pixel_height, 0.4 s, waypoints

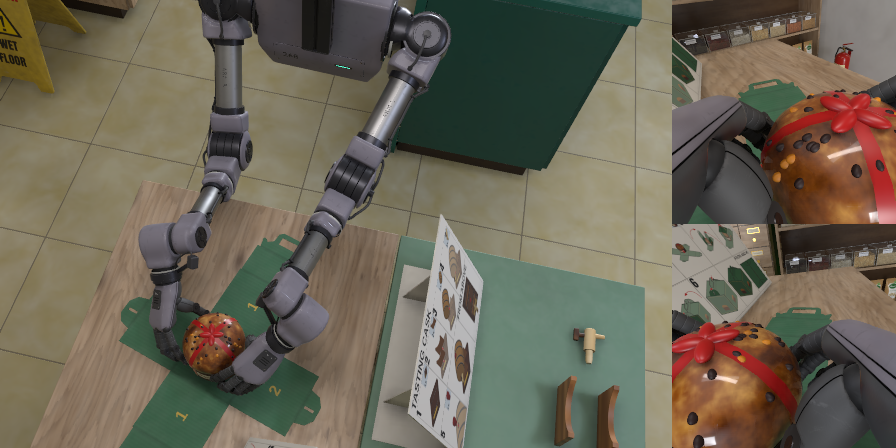R -227 1412 493, 58 75 -33, -49 0 -87, 87, tips 11 -5 124, 25 100 125, 5 94 125, -15 92 122, -37 91 108. L -147 1411 446, -46 85 26, 49 0 87, 88, tips 11 5 124, 25 -100 125, 5 -96 125, -15 -92 122, -37 -91 108. Base. Camera 1488, 4 87 48, 100 -5 0

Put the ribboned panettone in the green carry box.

R198343054499501499486t507506501i498494501m500501500r500500500l500500500 L229362054500500501484t509489502i498509501m500502500r500500500l500500500 B500500500
